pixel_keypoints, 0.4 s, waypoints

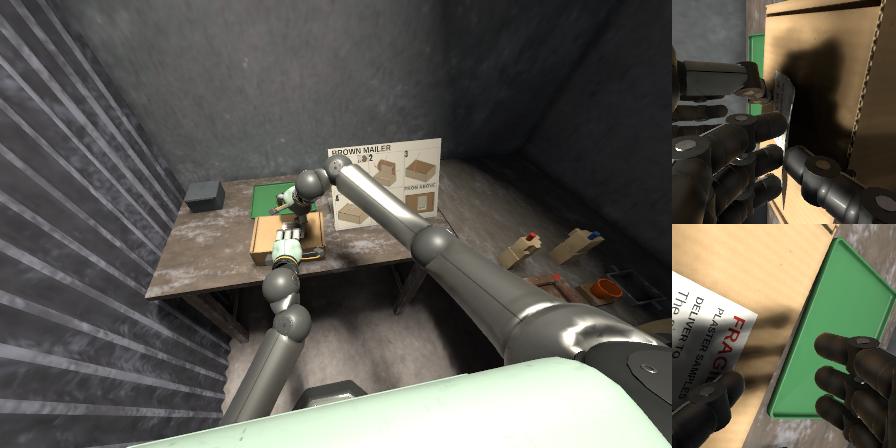R -151 -46 766, -38 21 90, -53 -84 -3, 45, tips 0 -35 146, 23 28 146, 0 28 147, -23 27 147. L -137 45 689, -9 -37 92, 5 92 38, 0, tips 0 9 143, 23 -7 146, 0 -7 146, -23 -7 145. Base. Camera 674, 0 -66 -75

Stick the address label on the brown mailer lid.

R463467508459493507451473507t500505499i500500500m500500500r500500500 L451542515455519513454511514t500499499i500500500m500502500r500500500 B500500500
